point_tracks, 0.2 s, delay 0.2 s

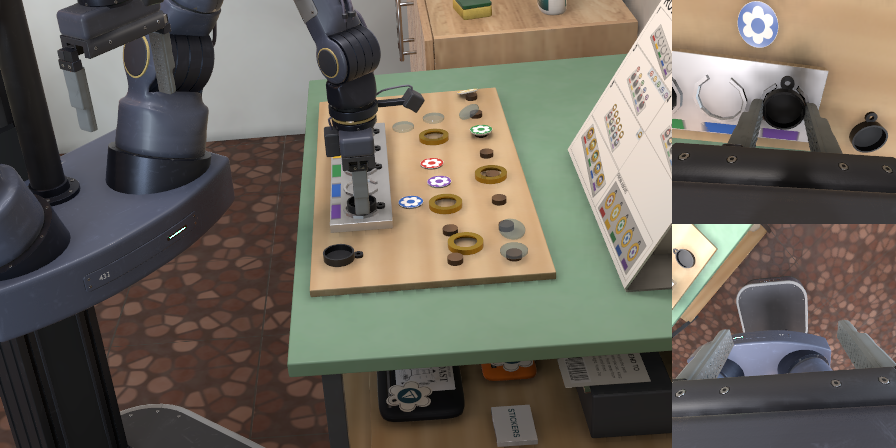R -239 -141 1221, 9 87 49, -62 43 -65, 110. L 38 -39 1575, 9 87 49, 3 49 -87, 43. Camera 1583, -9 -87 -49
0: (106.4, -2.1, 1.162)
1: (167.8, 80.1, 1.263)
2: (82.8, 120.5, 1.178)
10: (353.7, 122.2, 1.516)
11: (361.5, 206.5, 1.547)
12: (359.3, 186.7, 1.602)

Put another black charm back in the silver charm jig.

0: (106.4, -2.2, 1.162)
1: (167.9, 80.0, 1.263)
2: (82.8, 120.3, 1.178)
10: (353.5, 124.7, 1.518)
11: (361.6, 210.6, 1.544)
12: (359.0, 187.3, 1.609)
